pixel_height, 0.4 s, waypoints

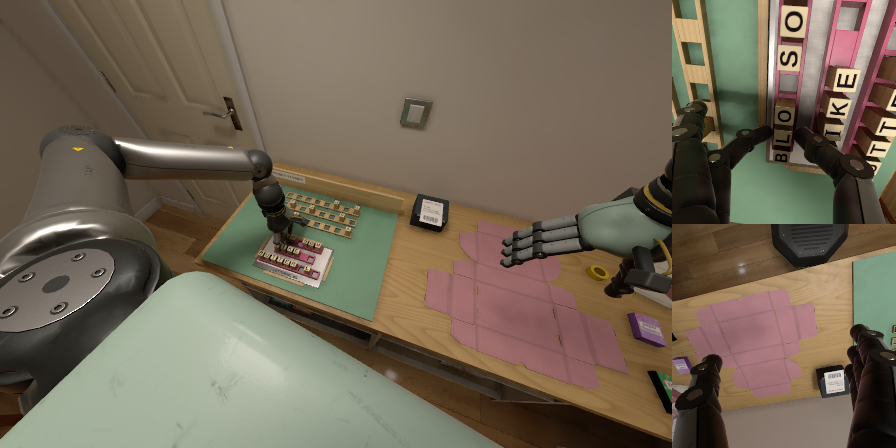R 367 336 163, 0 100 0, -88 0 47, 126, tips 0 -75 145, 23 74 147, 0 74 147, -23 74 147. L -175 655 446, 3 100 7, -34 8 -94, 22, tips 0 20 145, 23 -82 144, 0 -20 147, -23 -88 141. Base. Head 28 53. Camera 712, 0 80 60, 100 0 0

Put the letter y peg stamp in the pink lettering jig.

R560268376500500500500 L286228079500500500502t500501500i500482488m500500500r500490492 B500500500
